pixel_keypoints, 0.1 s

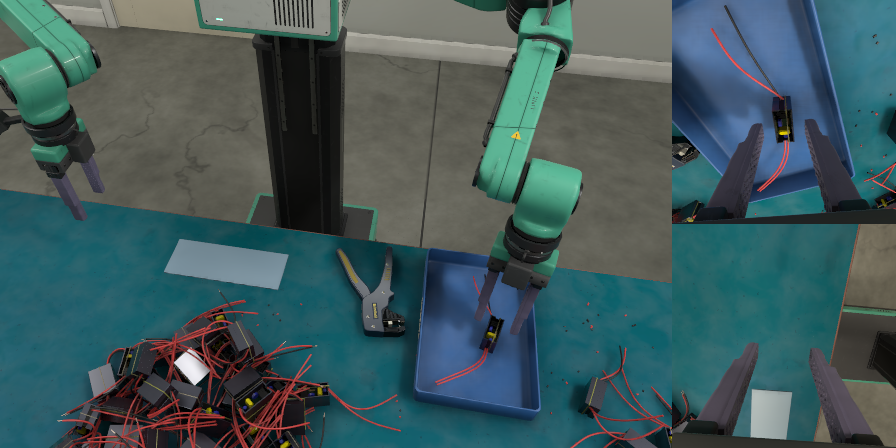R -405 -40 904, 0 66 75, 18 -74 65, 52. L 239 139 814, -9 79 61, 90 33 -29, 42. Camera 759, 0 -66 -75

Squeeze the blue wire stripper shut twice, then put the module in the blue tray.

R226378500243486500263439500 L694513466690622469647598470
